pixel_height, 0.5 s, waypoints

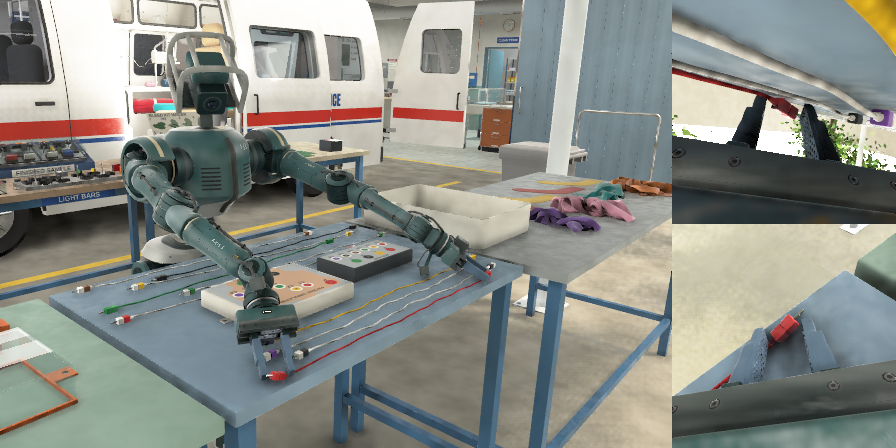R -92 507 929, 28 54 -79, -94 1 -33, 38. L 404 507 1475, 84 53 -11, 15 -3 99, 37. Base. Camera 523, 1 25 97, 100 -2 0

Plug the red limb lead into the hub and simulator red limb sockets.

R276370014501500501495 L482273012500500501495 B500500500
